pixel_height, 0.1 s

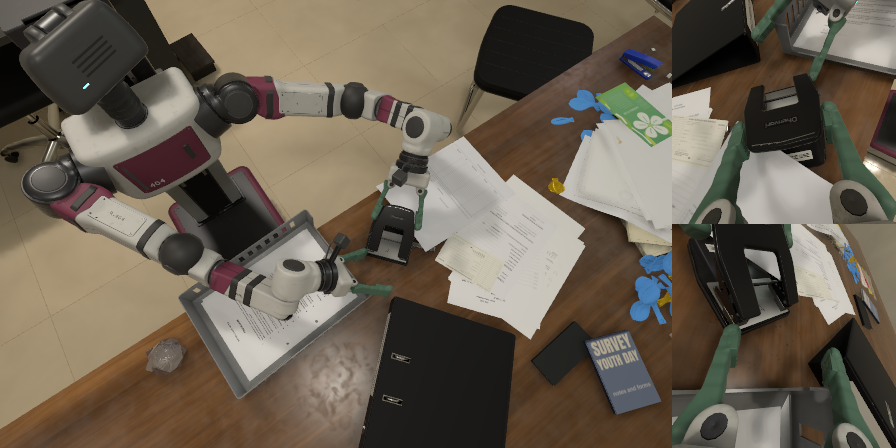R 75 787 175, 82 54 18, 42 -36 -83, 100. L 131 759 295, -20 68 -70, -96 0 27, 86. Camera 828, -1 94 35, 100 1 0

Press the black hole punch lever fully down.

R373270037499501500501 L395218057491501503477
